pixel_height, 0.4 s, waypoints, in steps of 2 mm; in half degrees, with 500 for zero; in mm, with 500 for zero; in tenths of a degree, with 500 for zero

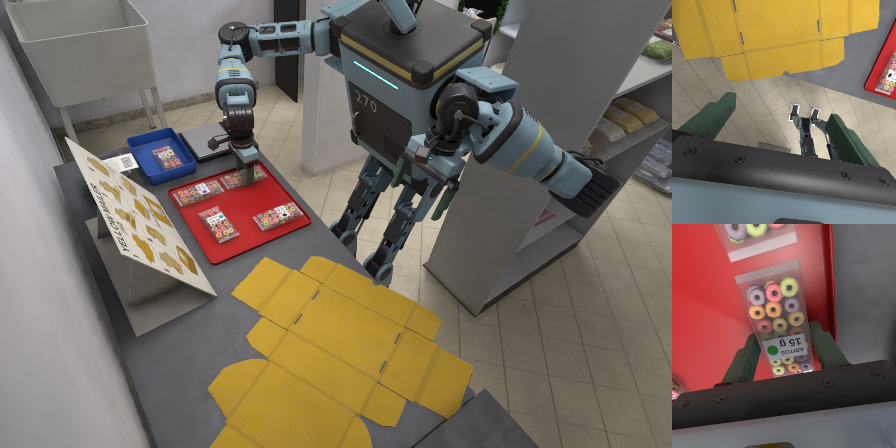R -214 853 1008, -1 100 -1, -57 0 82, 59. L 220 577 646, -17 98 -12, -63 -1 78, 110. Base. Camera 1734, 6 72 69, 100 -9 0

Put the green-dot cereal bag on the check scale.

R244169450500499500478 L415197578 B500500500
